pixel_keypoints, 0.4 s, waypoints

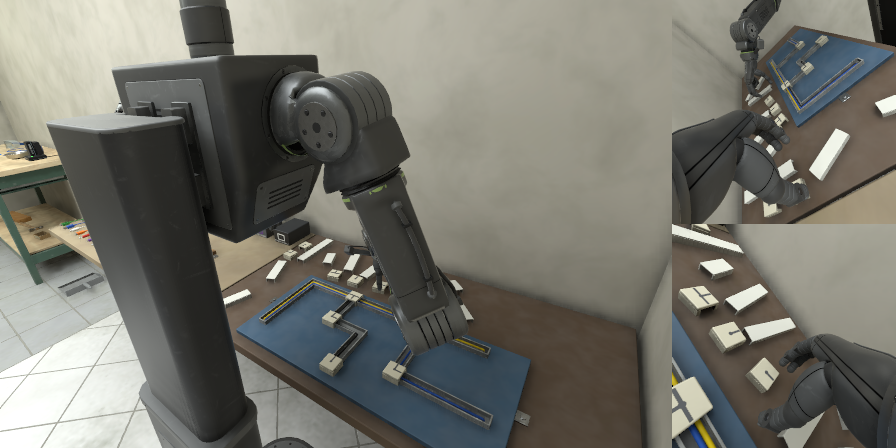R 127 151 941, 5 91 41, 30 -40 86, 57, tips 13 5 105, 20 74 106, 5 75 105, -8 34 55, -18 33 50. L -224 2 1084, 6 91 41, -85 -17 50, 50, tips 13 -8 105, 20 -71 105, 5 -70 105, -9 -34 56, -18 -33 50. Base. Camera 580, -5 -91 -42

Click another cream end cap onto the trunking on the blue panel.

R542523536537589539546568532t500500500i500501500m500500500r500500500l501500500 L423446500420497502438503498t500499499i500500500m500499500r500500500l501500499
